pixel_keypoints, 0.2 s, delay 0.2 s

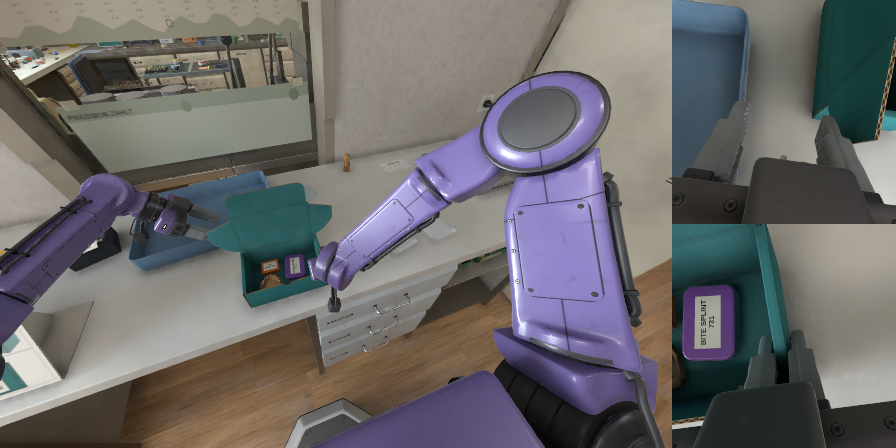R -33 114 640, -18 16 97, 95 -22 21, 13. L -333 9 623, 67 33 67, 31 69 -65, 60. Base. Camera 597, 0 -69 -73

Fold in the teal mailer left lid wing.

R494561503483561504491559500 L324487480376527482377495484 B500500500
